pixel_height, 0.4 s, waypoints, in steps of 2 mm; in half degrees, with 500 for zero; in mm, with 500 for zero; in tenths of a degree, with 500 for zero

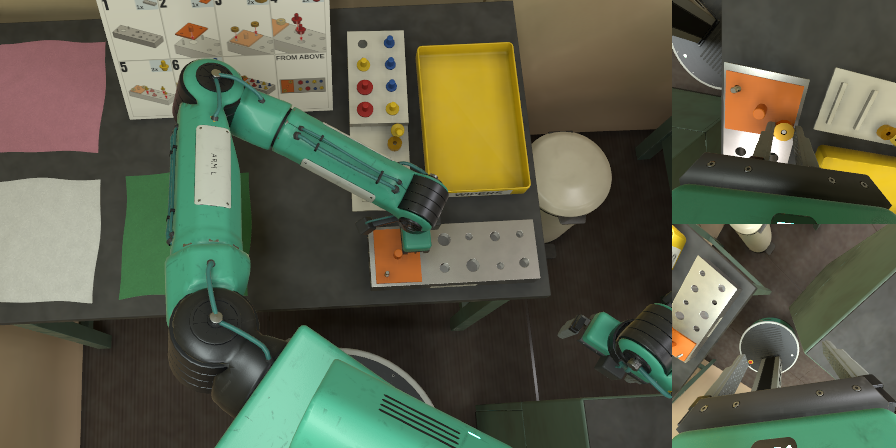R 413 1127 92, 0 100 0, 82 0 -57, 110. L 139 1298 329, 0 100 1, -7 -1 100, 27. Base. Camera 2221, 0 97 26, 100 0 0

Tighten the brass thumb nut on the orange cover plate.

R598353547500500500500 L408233462500505500515 B500499500
